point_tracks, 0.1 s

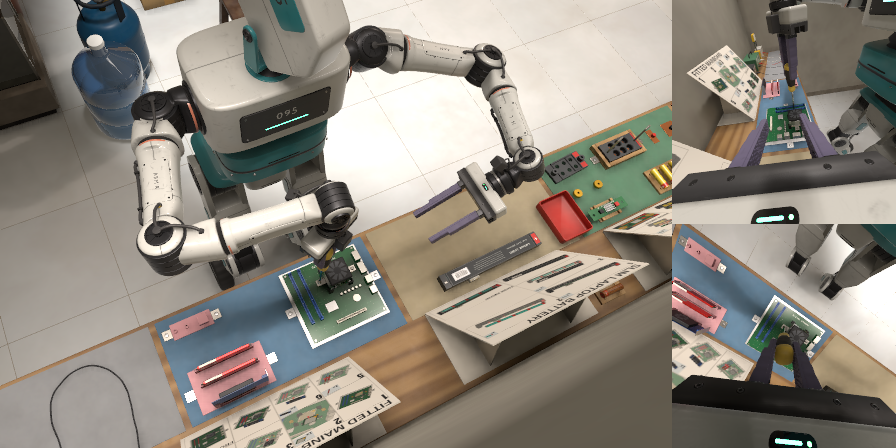R -25 70 1210, -9 42 90, 61 -69 38, 28. L 205 4 1247, -84 52 15, -45 -83 34, 58. Base. Camera 1335, 9 -42 -90
0: (327.8, 233.1, 1.101)
1: (316.8, 263.1, 1.201)
2: (330.4, 247.3, 1.219)
10: (472.5, 196.6, 1.228)
11: (417.1, 210.5, 1.260)
12: (434.6, 239.1, 1.233)
base: (0.000, 0.000, 0.000)

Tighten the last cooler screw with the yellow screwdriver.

0: (327.9, 232.8, 1.104)
1: (320.8, 258.2, 1.208)
2: (326.5, 251.6, 1.216)
10: (472.5, 196.7, 1.228)
11: (417.1, 210.5, 1.260)
12: (434.5, 239.1, 1.233)
